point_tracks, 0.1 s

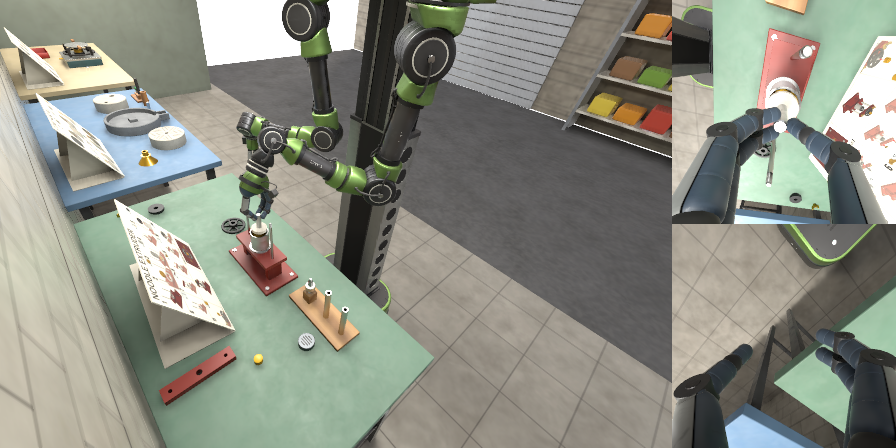R -379 -282 1467, -8 76 65, 3 65 -76, 70, tips 0 -44 146, 12 43 147, -12 43 147. L -241 -28 957, -9 75 65, -64 46 -62, 6, tips 0 11 145, 12 -12 146, -12 -12 146. Base. Camera 856, 9 -75 -65
0: (252.0, 139.1, 1.389)
1: (255.8, 158.1, 1.501)
2: (252.7, 167.8, 1.433)
3: (0.000, -0.044, 0.146)
4: (0.012, 0.043, 0.147)
5: (-0.012, 0.043, 0.147)
10: (253.1, 180.9, 0.879)
11: (253.0, 215.7, 0.949)
12: (259.6, 212.0, 0.965)
13: (0.000, 0.011, 0.145)
14: (0.012, -0.012, 0.146)
15: (-0.012, -0.012, 0.146)
base: (0.000, 0.000, 0.000)

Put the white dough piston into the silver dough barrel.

0: (252.0, 139.1, 1.389)
1: (255.8, 158.1, 1.501)
2: (252.7, 167.9, 1.433)
5: (-0.012, 0.044, 0.147)
10: (252.9, 181.2, 0.879)
11: (253.6, 215.5, 0.951)
12: (258.8, 212.6, 0.964)
13: (0.000, 0.006, 0.143)
14: (0.012, -0.007, 0.144)
15: (-0.012, -0.006, 0.144)
